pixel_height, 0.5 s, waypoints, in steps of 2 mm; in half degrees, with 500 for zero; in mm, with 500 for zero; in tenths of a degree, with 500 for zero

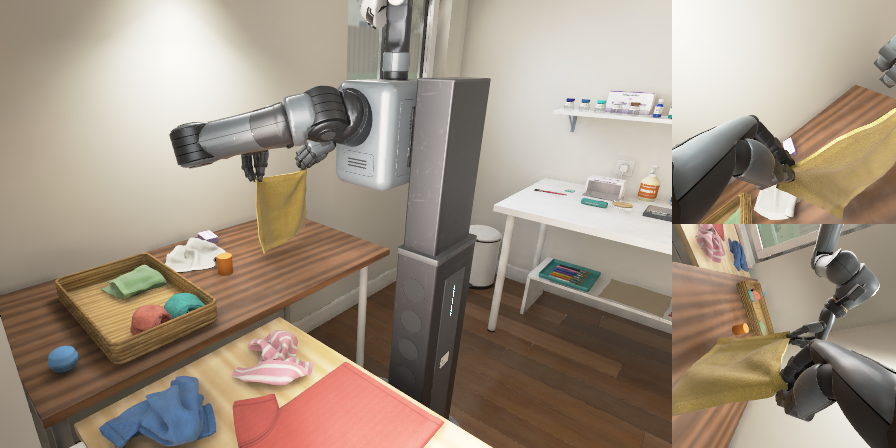R -108 352 1484, -61 75 25, -59 -21 -78, 0, tips 16 42 121, 24 56 124, 6 57 123, -13 53 121. L -249 352 1343, 0 100 0, 72 1 -70, 0, tips 16 -39 125, 24 -52 126, 6 -51 127, -13 -47 121. Base. Camera 1378, 1 36 93, 100 -2 0

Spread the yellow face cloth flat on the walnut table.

R303166513t502506498i500495498m500500500r500501500 L258175513500500500501t502480493i499511496m500508496r499499500 B500500499
